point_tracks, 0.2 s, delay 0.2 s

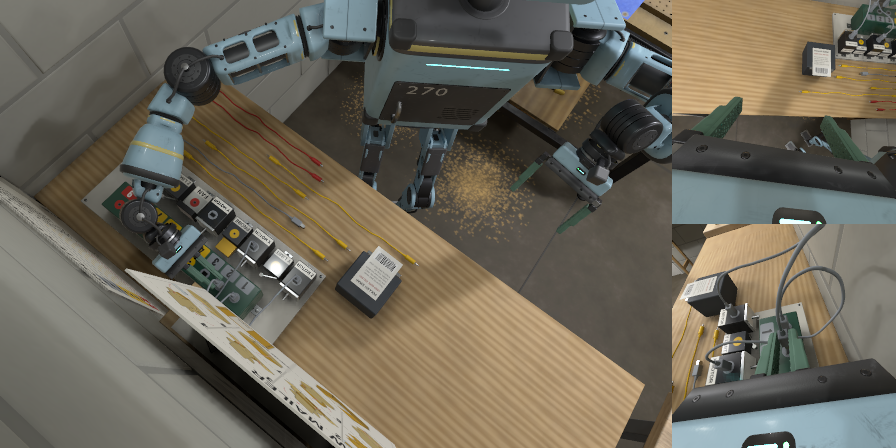R -273 123 1001, 63 67 39, -60 74 -30, 14. L 408 -36 902, -49 64 60, -68 -71 20, 110. Base. Camera 1140, 7 -33 -94
0: (170.7, 243.0, 0.954)
1: (217.5, 272.6, 1.006)
2: (207.0, 284.4, 0.996)
10: (587.8, 162.2, 0.830)
11: (514.0, 182.8, 0.915)
12: (563.8, 228.1, 0.889)
base: (0.000, 0.000, 0.000)

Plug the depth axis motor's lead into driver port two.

0: (172.2, 244.0, 0.962)
1: (216.2, 275.4, 1.014)
2: (210.1, 282.3, 1.008)
